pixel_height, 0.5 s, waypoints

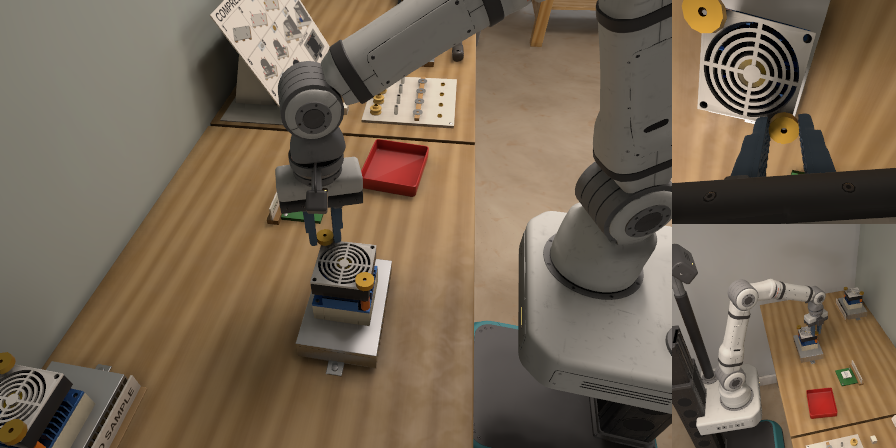R -46 508 482, 0 100 0, -99 0 -13, 24. Camera 650, -4 71 70, 100 6 0

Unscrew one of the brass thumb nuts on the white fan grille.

R324233143500380500476
